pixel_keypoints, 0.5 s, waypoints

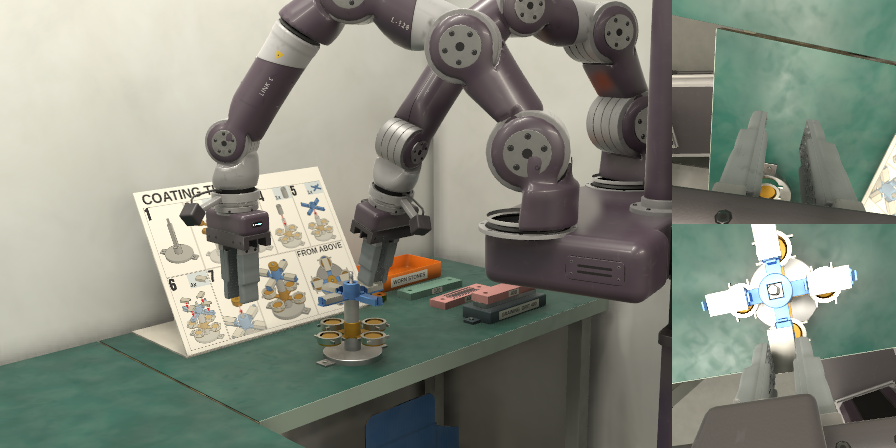R 59 80 1427, -18 89 41, 76 -14 64, 19. L -140 100 1321, 3 98 20, -66 -13 74, 28. Base. Camera 519, -3 -98 -20

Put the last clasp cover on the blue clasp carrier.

R551483503532586507541582498 L401480500396595500415604500 B500500500
